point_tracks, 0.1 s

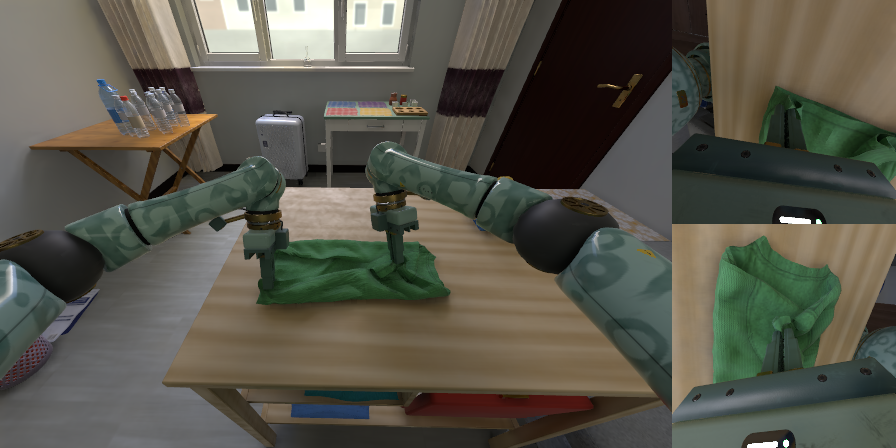R 141 76 518, 18 95 26, 37 18 -91, 4. L -142 122 474, 0 97 24, -1 -24 97, 3. Base. Head 0 39. Camera 424, 0 -78 -63
0: (390.0, 205.7, 0.487)
1: (392.8, 254.4, 0.529)
2: (399.2, 257.7, 0.507)
10: (263.5, 225.8, 0.446)
11: (269.5, 278.2, 0.485)
12: (266.5, 283.4, 0.463)
base: (0.000, 0.000, 0.000)
head: (-0.001, 0.680)

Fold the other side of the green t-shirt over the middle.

0: (390.3, 207.1, 0.484)
1: (393.1, 256.0, 0.526)
2: (399.5, 259.3, 0.504)
10: (263.7, 225.7, 0.446)
11: (269.7, 278.0, 0.486)
12: (266.6, 283.4, 0.463)
